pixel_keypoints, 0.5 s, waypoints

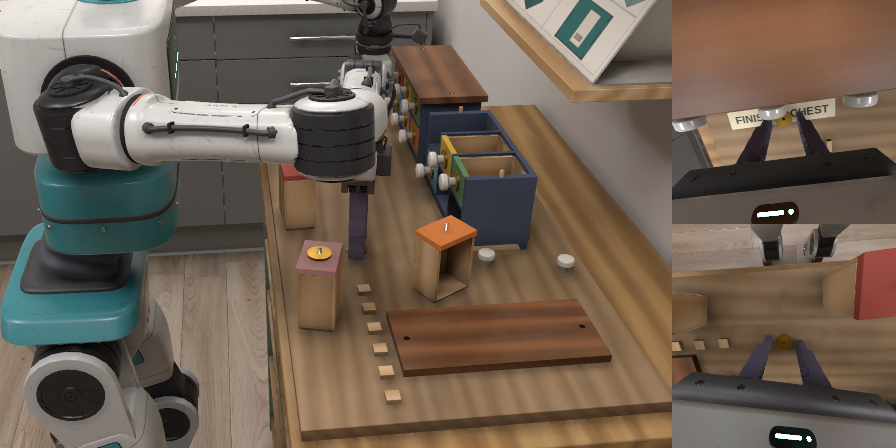R 33 26 1303, -2 86 51, 8 -51 86, 46. L 67 -179 1650, -2 86 51, 13 51 -85, 46. Base. Camera 724, 2 -86 -51

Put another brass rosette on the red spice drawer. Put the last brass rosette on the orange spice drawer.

R522426502518546502521512502 L536279502536376502530355502 B500500500
